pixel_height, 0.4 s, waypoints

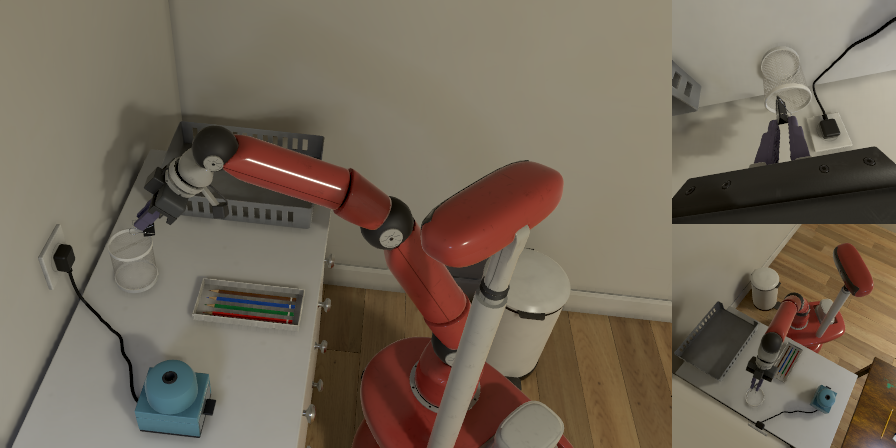R -297 889 900, -63 77 1, -2 -1 -100, 13. Camera 1042, 4 70 71, 100 -6 0

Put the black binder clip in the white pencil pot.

R124220154500498501497
